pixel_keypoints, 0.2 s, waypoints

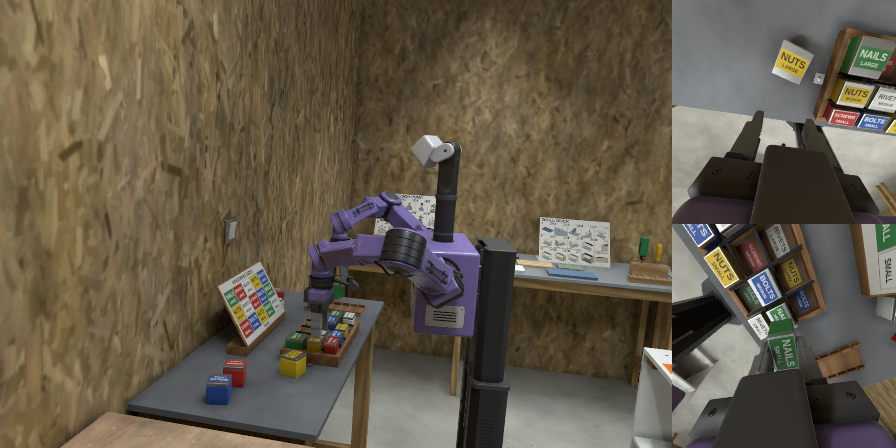R 6 200 1953, -6 98 17, -87 -13 47, 34. L -45 293 1573, -5 99 16, 25 -14 96, 56. Base. Camera 682, 5 -99 -16

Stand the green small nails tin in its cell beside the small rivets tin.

R511551466515605470502602463 L485593500486649500479663500 B500500500
